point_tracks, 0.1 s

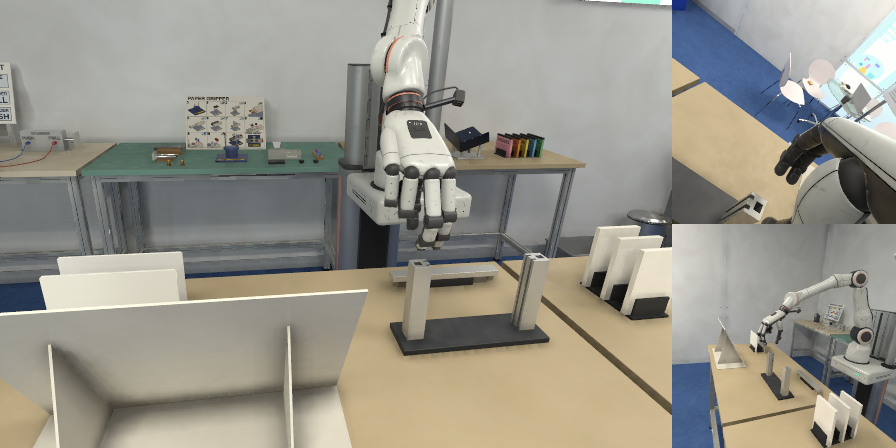R 144 9 738, -4 92 39, 17 39 -91, 56, tips 21 27 176, 34 105 178, 9 105 178, -14 57 94, -31 56 84. Base. Camera 502, 3 -93 -36
0: (428.7, 158.7, 0.691)
1: (412.3, 219.5, 0.772)
2: (428.1, 237.5, 0.703)
3: (0.021, 0.027, 0.176)
4: (0.034, 0.105, 0.178)
5: (0.009, 0.105, 0.178)
6: (-0.014, 0.057, 0.094)
7: (-0.031, 0.056, 0.084)
base: (0.000, 0.000, 0.000)

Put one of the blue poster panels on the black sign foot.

0: (428.0, 159.0, 0.690)
1: (411.8, 219.8, 0.771)
2: (427.7, 237.9, 0.702)
3: (0.021, 0.028, 0.176)
6: (-0.015, 0.057, 0.094)
7: (-0.030, 0.056, 0.085)
base: (-0.003, -0.030, 0.000)
